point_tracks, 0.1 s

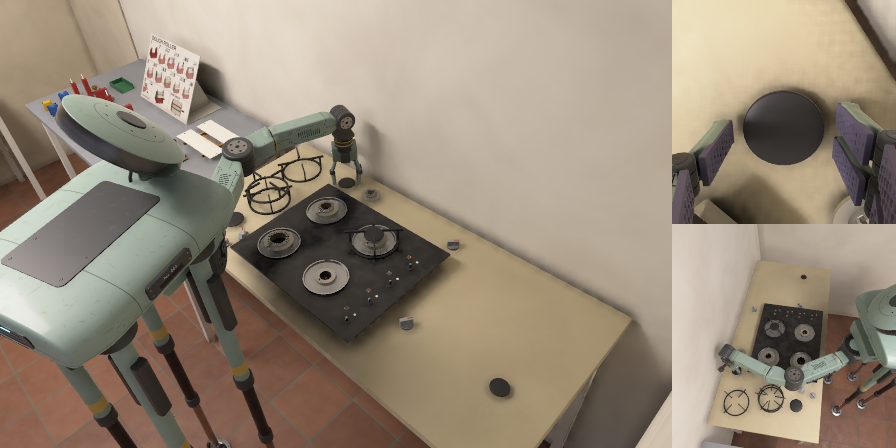R 37 -160 1870, 7 74 67, 99 -10 0, 73. Base. Camera 1972, -8 -74 -66
0: (343.3, 149.6, 1.791)
1: (332.4, 179.2, 1.870)
2: (358.5, 176.5, 1.871)
base: (0.000, 0.000, 0.000)

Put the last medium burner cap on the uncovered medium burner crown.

0: (343.5, 150.6, 1.793)
1: (332.5, 180.1, 1.873)
2: (358.6, 177.5, 1.873)
